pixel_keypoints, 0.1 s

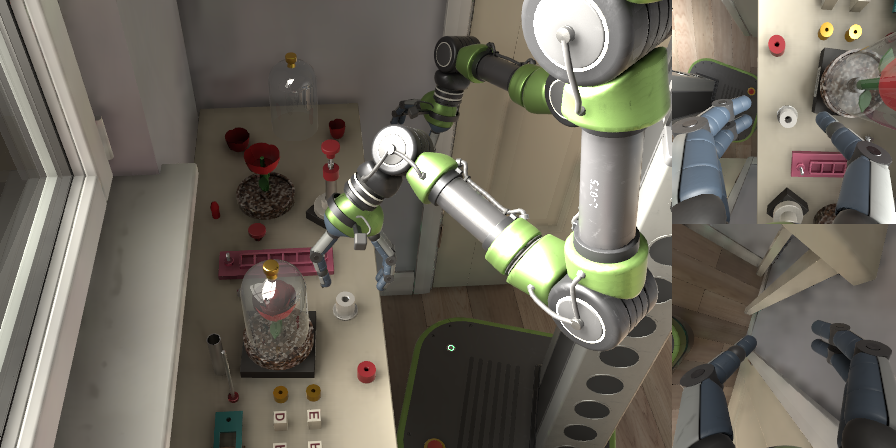R 158 -199 1652, -52 36 78, -38 -91 16, 61, tips 0 -40 145, 12 38 147, -12 38 147. L 29 88 1186, 1 86 50, -100 1 -1, 71, tips 0 45 145, 12 -44 147, -12 -44 147. Base. Camera 1795, -1 -67 -74

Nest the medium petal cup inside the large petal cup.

R595324491571388492551339487t500500500i500500500m500500500 L527539475499641472560628481t500500500i500500500m500500500 B500500500
